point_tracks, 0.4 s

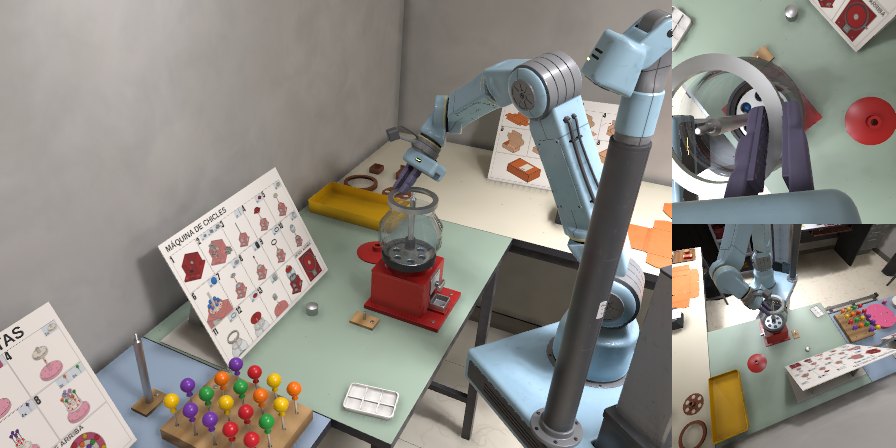R 145 -87 1405, -56 82 10, -51 -44 74, 12. Base. Camera 918, 0 -86 -50
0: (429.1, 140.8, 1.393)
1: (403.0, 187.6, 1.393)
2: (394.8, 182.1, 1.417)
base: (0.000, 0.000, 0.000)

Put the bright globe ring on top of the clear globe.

0: (429.1, 142.6, 1.394)
1: (401.4, 188.3, 1.399)
2: (396.3, 184.9, 1.413)
